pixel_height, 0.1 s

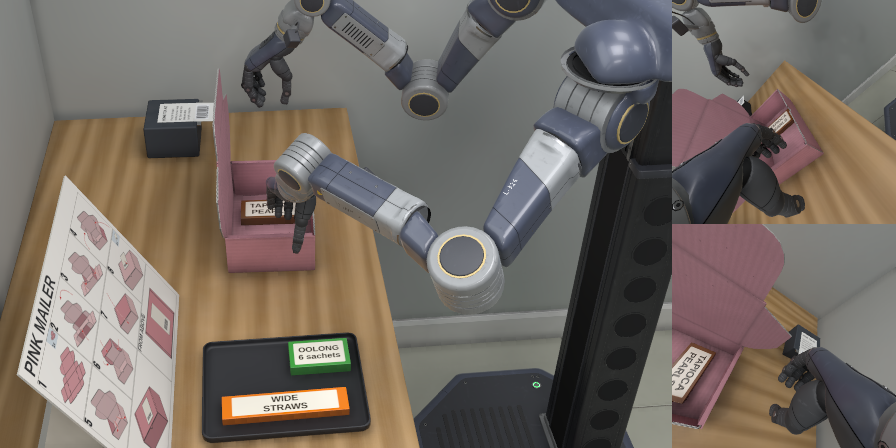R -120 907 1587, 15 99 1, -98 15 14, 33, tips 15 23 124, 21 71 125, 4 70 125, -12 71 121, -27 74 109. L -61 956 1234, -12 99 -1, 8 0 -100, 72, tips 15 -4 125, 21 -90 126, 4 -90 126, -13 -90 122, -27 -93 108. Base. Camera 1080, 0 61 79, 100 -1 0

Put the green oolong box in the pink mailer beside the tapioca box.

R271098173500500500501t500500500l500500500 L301248121500499500500t500500500i500500500m500500500r500501500l500500500
